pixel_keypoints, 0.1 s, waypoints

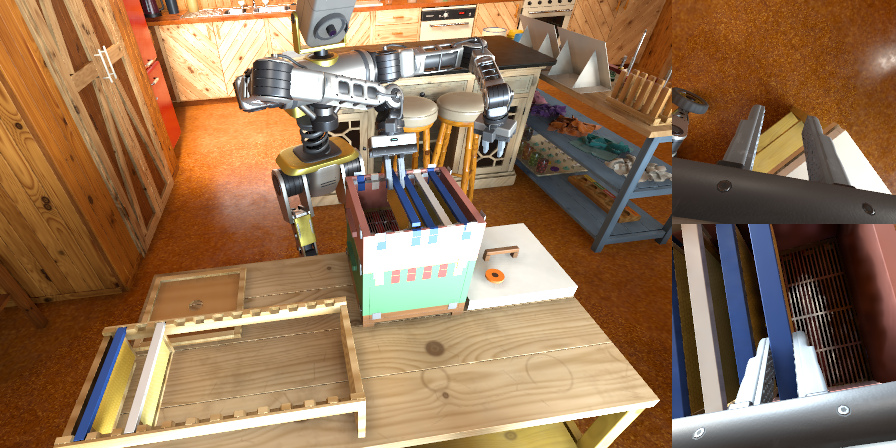R 148 -98 929, 11 99 8, -99 11 -8, 18. L 504 -236 1201, 28 57 77, 74 39 -55, 36. Base. Camera 821, -4 -79 -62

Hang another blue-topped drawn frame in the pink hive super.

R554373510562445509554446510 L657345500 B500500500
